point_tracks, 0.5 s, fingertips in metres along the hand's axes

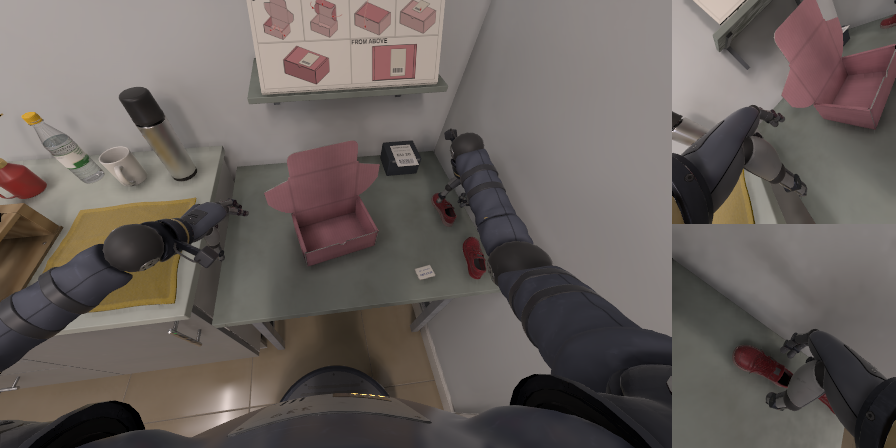R 366 -73 798, -26 60 76, 96 6 28, 68, tips 15 5 124, 24 88 125, 6 88 125, -10 41 66, -21 39 59. L -249 22 599, 8 39 92, -28 89 -35, 96, tips 15 13 123, 24 -106 124, 6 -106 125, -10 -40 66, -22 -39 60. Base. Head -3 54. Camera 671, 0 -59 -81
0: (476.3, 171.4, 0.707)
1: (438.7, 198.6, 0.786)
2: (461.7, 201.1, 0.810)
3 thumb: (0.015, 0.005, 0.124)
4 index: (0.024, 0.088, 0.125)
5 middle: (0.006, 0.088, 0.125)
6 ring: (-0.010, 0.041, 0.066)
7 little: (-0.021, 0.039, 0.059)
10: (201.9, 210.5, 0.489)
11: (219.8, 255.3, 0.579)
12: (240.4, 211.1, 0.620)
13 thumb: (0.015, 0.013, 0.123)
14 index: (0.024, -0.106, 0.124)
15 middle: (0.006, -0.106, 0.125)
16 ring: (-0.010, -0.040, 0.066)
17 little: (-0.022, -0.039, 0.060)
base: (0.000, 0.000, 0.000)
head: (-0.053, 0.943)

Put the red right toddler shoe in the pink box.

0: (470.9, 180.6, 0.737)
1: (435.1, 205.9, 0.816)
2: (457.5, 208.0, 0.840)
3 thumb: (0.015, 0.006, 0.124)
4 index: (0.024, 0.089, 0.125)
10: (201.9, 210.5, 0.489)
11: (219.8, 255.3, 0.579)
12: (240.5, 211.1, 0.620)
14 index: (0.024, -0.106, 0.125)
17 little: (-0.021, -0.039, 0.059)
head: (-0.054, 0.943)
